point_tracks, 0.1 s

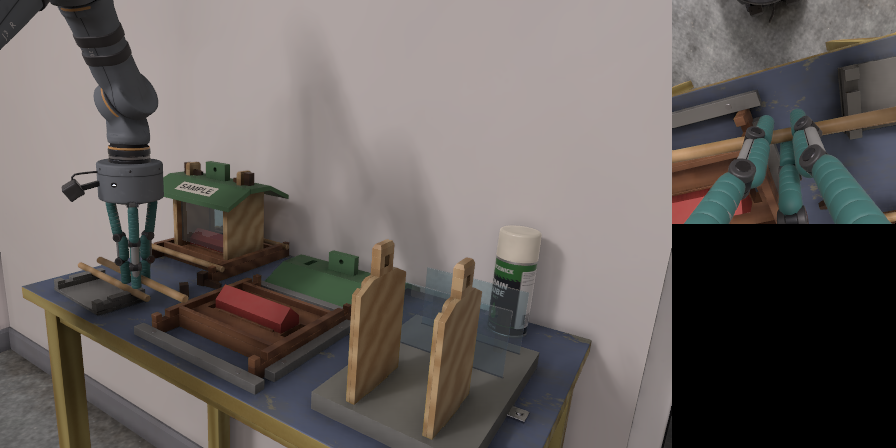R -342 90 863, -5 96 26, -99 -8 11, 20. Base. Camera 385, 5 -97 -26
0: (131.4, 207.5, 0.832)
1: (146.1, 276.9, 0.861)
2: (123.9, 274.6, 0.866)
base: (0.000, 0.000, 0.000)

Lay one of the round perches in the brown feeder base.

0: (152.6, 212.1, 0.806)
1: (164.5, 283.4, 0.834)
2: (147.0, 281.8, 0.837)
